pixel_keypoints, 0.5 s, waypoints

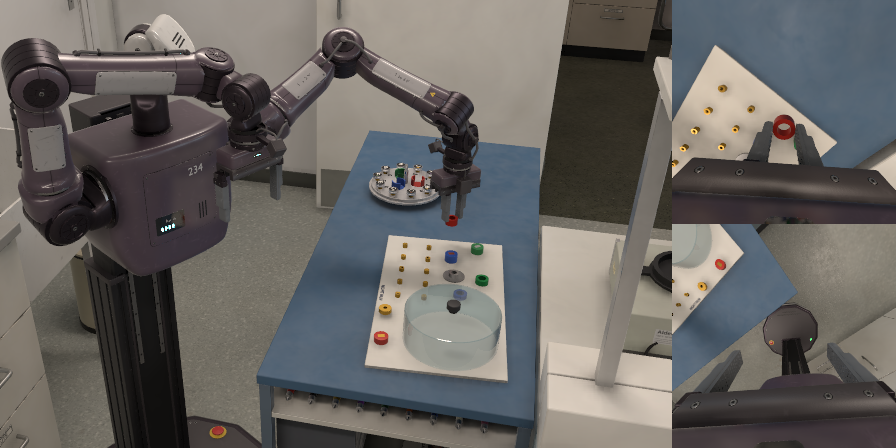R -157 -38 1500, -2 86 51, -71 35 -61, 110. L 280 -23 1966, -1 86 50, 90 -21 38, 28. Base. Camera 1952, 1 -86 -51

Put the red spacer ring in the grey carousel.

R412379500 L594368581594429576588431582 B500500500
